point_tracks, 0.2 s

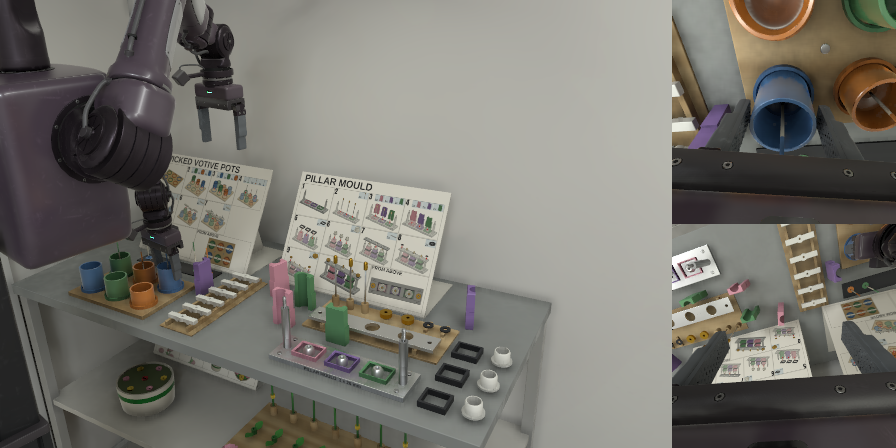R -246 -184 1322, 3 93 36, -75 -22 63, 110. L -430 121 1550, 7 90 42, -77 -22 60, 63. Base. Camera 729, -3 -93 -37
0: (217.0, 83.3, 1.278)
1: (241.7, 143.1, 1.281)
2: (204.4, 135.0, 1.363)
10: (158.4, 228.0, 1.499)
11: (158.0, 265.8, 1.575)
12: (177.5, 274.5, 1.525)
base: (0.000, 0.000, 0.000)

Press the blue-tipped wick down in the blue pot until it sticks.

0: (216.9, 83.5, 1.278)
1: (241.6, 143.3, 1.281)
2: (204.2, 135.2, 1.363)
10: (161.0, 230.4, 1.506)
11: (157.1, 269.5, 1.575)
12: (179.5, 276.9, 1.531)
